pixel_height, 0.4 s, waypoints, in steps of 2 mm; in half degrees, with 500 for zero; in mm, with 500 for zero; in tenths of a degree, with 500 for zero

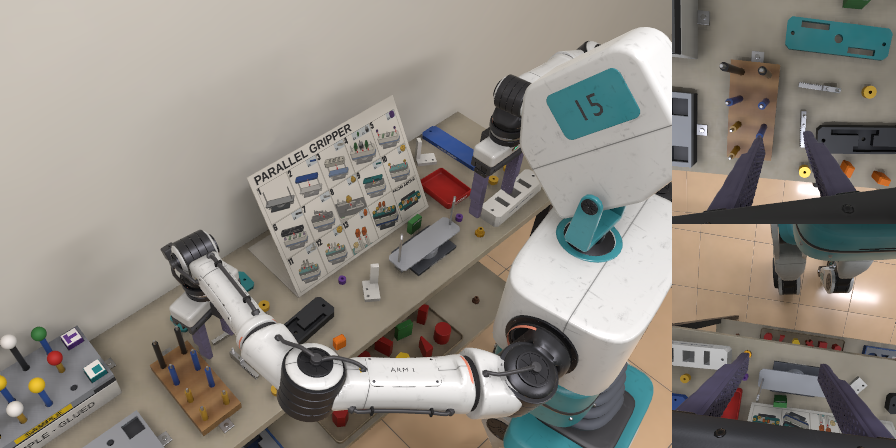R 317 985 966, 0 100 0, -75 0 -67, 92. L -229 1087 692, 0 100 1, 56 -1 83, 52. Base. Camera 2070, 0 74 67, 100 0 0

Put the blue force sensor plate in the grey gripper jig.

R482179521501585500480 L216339492 B500500500
